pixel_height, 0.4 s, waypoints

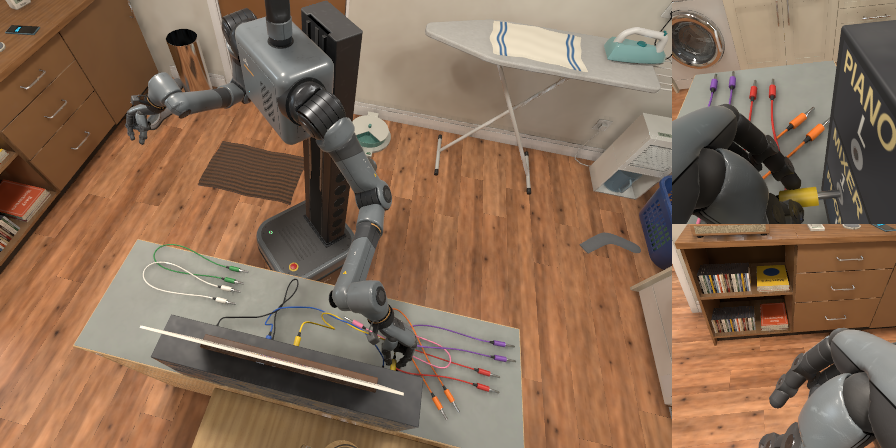R -622 907 880, -22 83 -51, -79 16 59, 11, tips 17 27 124, 25 65 125, 6 44 75, -13 40 67. L 195 965 186, -10 87 -48, -99 -13 -1, 1, tips 16 -35 123, 24 -58 125, 6 -45 65, -13 -42 58. Base. Camera 1076, 4 85 52, 100 -5 0

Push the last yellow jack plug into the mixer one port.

R137137169500500500501t500500500i500500500m500500499r500500499 L393361111500500500499t504484494i499515494m500500499r500499499 B500500500
